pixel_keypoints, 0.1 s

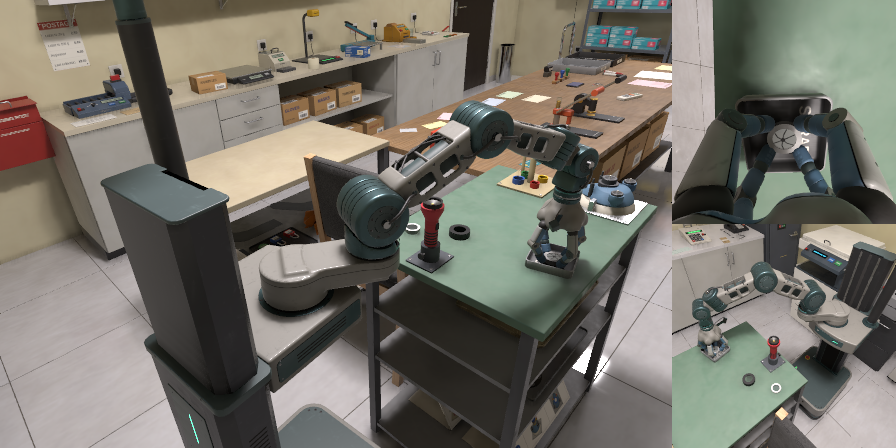R 552 79 1142, 6 87 50, -16 -48 86, 42, tips 0 -30 157, 31 0 157, 0 31 157, -30 0 158. Base. Camera 690, -6 -87 -49

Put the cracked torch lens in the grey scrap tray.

R724483500723556497707534503t500496500i504500500m500504500r496500500 B500500500
